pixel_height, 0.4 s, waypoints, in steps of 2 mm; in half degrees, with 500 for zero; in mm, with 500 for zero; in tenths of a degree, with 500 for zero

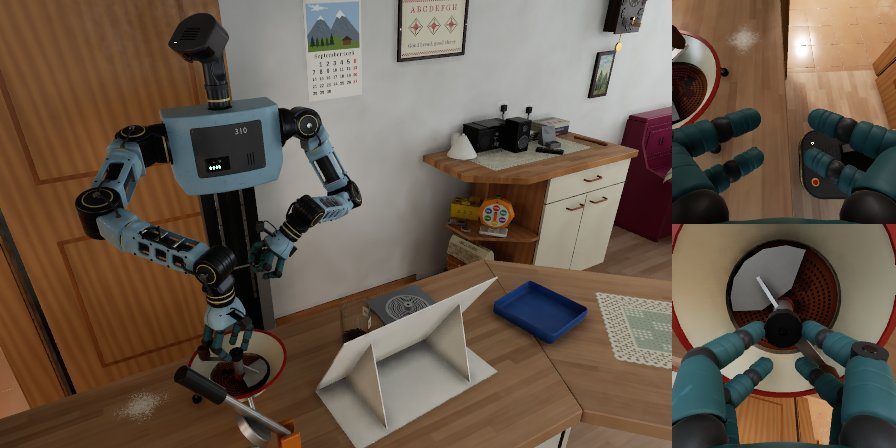R -267 706 788, 0 100 0, -66 0 -75, 27, tips 18 -22 131, 19 21 131, -19 18 131, -19 -18 130. L -244 653 1017, -69 67 -29, -39 0 92, 32, tips 19 24 109, 19 -24 109, -19 -24 109, -19 24 109. Base. Camera 1765, -2 45 89, 100 4 0

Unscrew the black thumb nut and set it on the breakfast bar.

R226351529500413500483t500511497i500487496m500489496r500510497 L253272556499500501501t500500500i500500500m500500500r500500500 B500500500
